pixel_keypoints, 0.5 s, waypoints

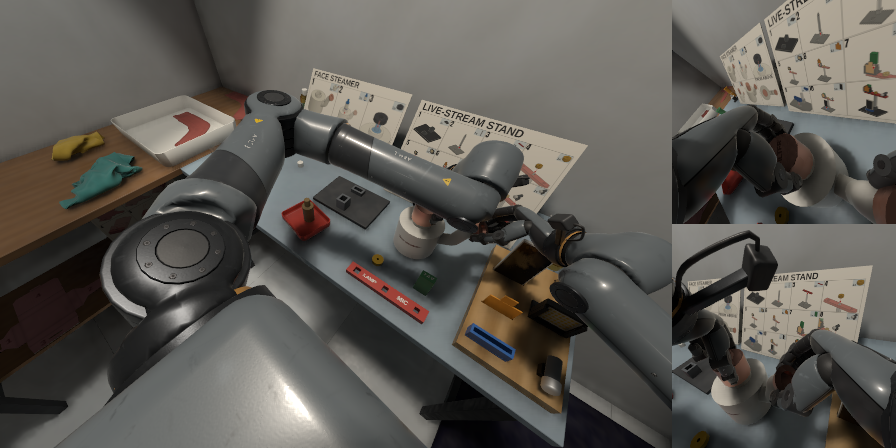R 317 13 513, -60 21 78, 50 -66 56, 26, tips 17 23 123, 25 65 124, 6 66 125, -14 61 121. L 223 -37 568, 0 64 77, 26 74 -62, 51, tips 17 -12 124, 27 -81 125, 6 -79 125, -14 -42 56. Base. Head 42 50. Camera 1362, 0 -65 -76

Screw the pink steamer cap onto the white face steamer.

R710487500639513507641499492t503517496i499486496m500496499r500500500 L605421513593492519582468503t503469494i499516498m500516496r500501501 B500500500 E499499
